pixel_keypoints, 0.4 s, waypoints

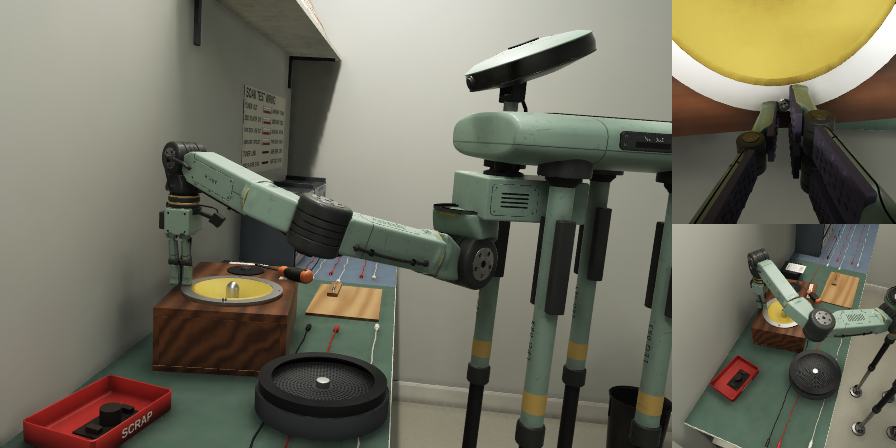R -320 109 1185, -6 99 16, -9 15 -98, 8. Base. Camera 462, 7 -99 -15

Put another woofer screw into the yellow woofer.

R348492500350573503344580497 B500500500
